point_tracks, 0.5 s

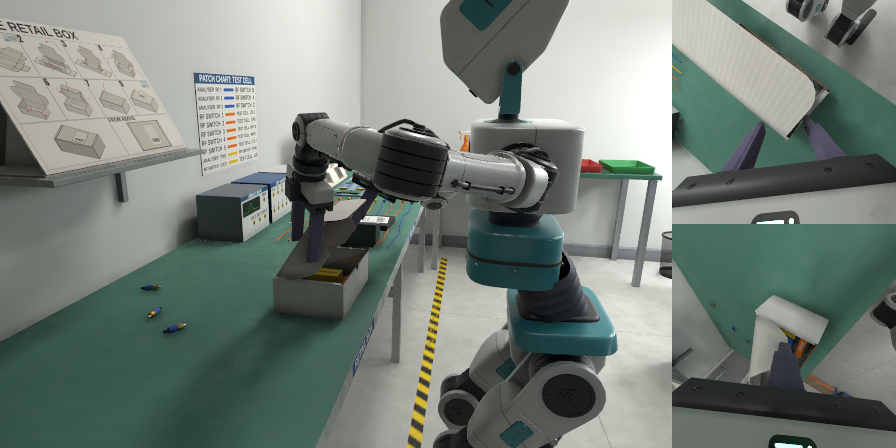R 40 5 1213, -49 81 -32, 87 47 -15, 0. L -66 46 1012, -9 84 53, 45 51 -73, 71. Base. Camera 461, -1 -96 -26
0: (372.8, 187.8, 1.251)
1: (347.3, 223.3, 1.214)
2: (354.2, 227.0, 1.212)
10: (307.3, 195.1, 0.948)
11: (312.5, 256.7, 0.979)
12: (295.5, 233.2, 1.045)
base: (0.000, 0.000, 0.000)

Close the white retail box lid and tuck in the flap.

0: (379.8, 152.6, 1.204)
1: (360.7, 195.6, 1.190)
2: (368.4, 198.0, 1.186)
10: (317.6, 206.0, 0.941)
11: (316.1, 267.2, 0.975)
12: (300.1, 240.7, 1.039)
